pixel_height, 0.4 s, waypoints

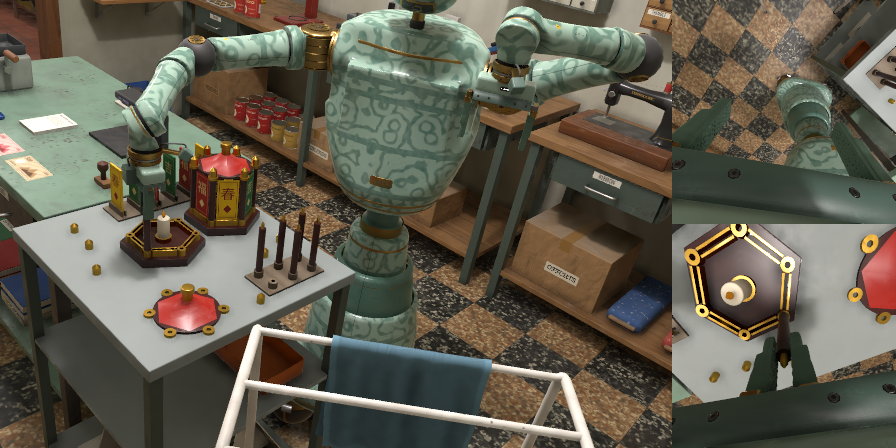R -318 715 1210, 1 100 0, 54 0 -84, 15. L 378 444 1201, 0 100 -1, -95 0 30, 110. Base. Camera 852, 7 50 87, 99 -13 0

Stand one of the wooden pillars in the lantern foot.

R146211137500500500515 L491136408501500500500 B500500500
